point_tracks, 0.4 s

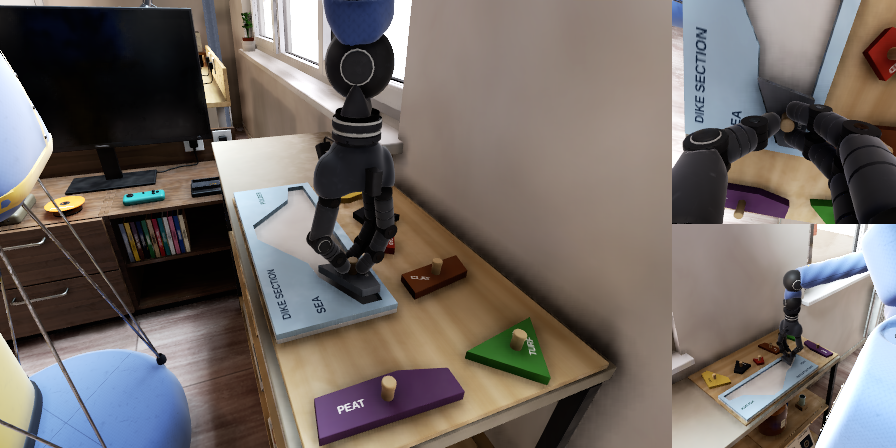R 22 50 538, -2 87 50, 86 -24 44, 3, tips 0 -15 177, 15 12 178, -15 11 178. Camera 388, 1 -86 -50
0: (353.4, 181.8, 0.478)
1: (343.2, 259.5, 0.533)
2: (356.6, 255.1, 0.543)
3: (0.000, -0.015, 0.177)
4: (0.015, 0.012, 0.178)
5: (-0.015, 0.011, 0.178)

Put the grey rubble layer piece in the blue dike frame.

0: (351.9, 188.7, 0.484)
1: (343.4, 264.8, 0.539)
2: (354.8, 260.9, 0.548)
3: (0.000, -0.012, 0.176)
4: (0.015, 0.010, 0.177)
5: (-0.015, 0.009, 0.177)
